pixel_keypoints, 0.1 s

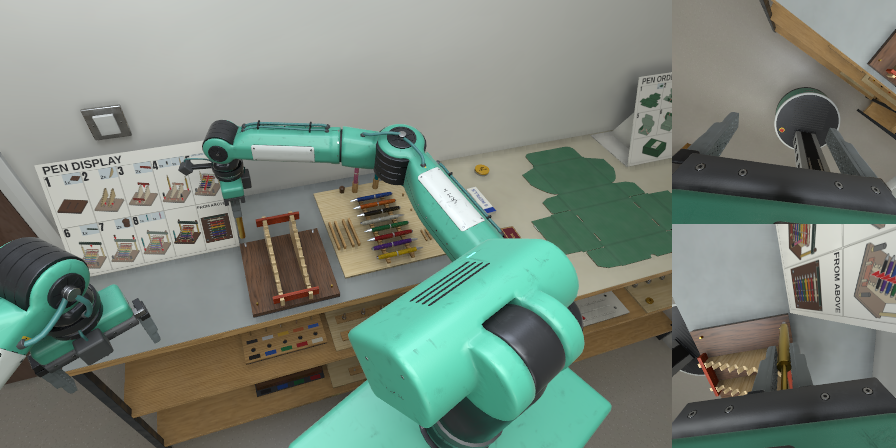R -249 -36 1017, -4 66 75, -29 -73 62, 16. L -325 195 592, -3 66 75, 78 -45 44, 110. Camera 915, 4 -66 -75

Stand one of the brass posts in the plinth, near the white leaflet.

R395433516402489520401480510 L241637500
